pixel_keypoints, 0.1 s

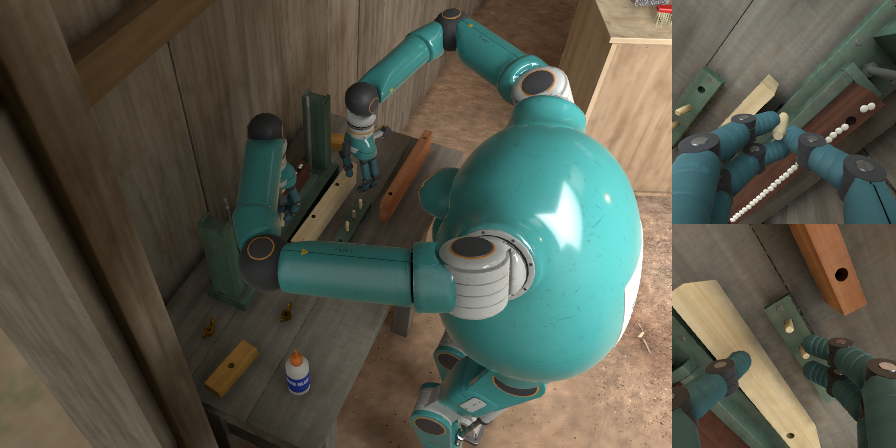R 54 -106 1488, 0 68 73, 59 59 -55, 40, tips 0 -35 146, 12 22 147, -12 22 147. L -122 -23 1357, 4 65 76, -97 22 -13, 0, tips 0 7 145, 12 -11 147, -12 -3 145. Base. Camera 1162, 0 -66 -75

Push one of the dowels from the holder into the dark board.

R522393509515439507527455514t500513500i500496500m500496500 L412423491414484491426479492t500492496i500512495m500502499
